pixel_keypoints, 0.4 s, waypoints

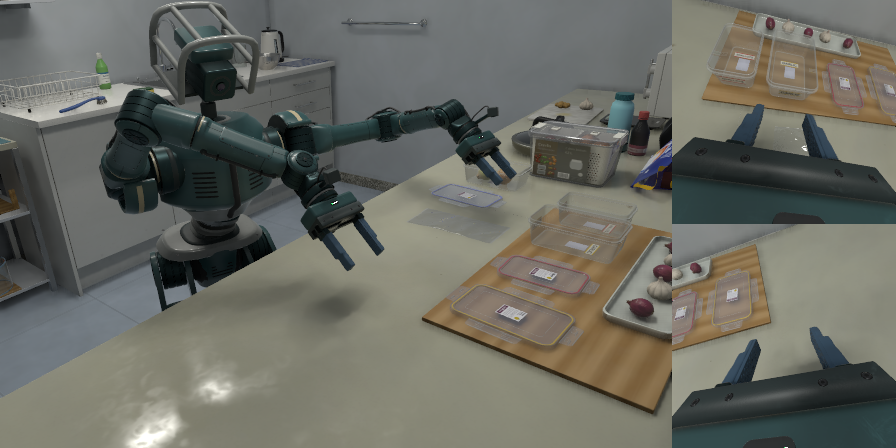R 49 57 989, 58 77 -27, -70 31 -64, 70. L 405 -115 1306, 57 77 -27, -71 30 -64, 55. Base. Camera 569, -4 -91 -41

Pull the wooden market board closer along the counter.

R488470500 L634373500657434498674421502 B522498550
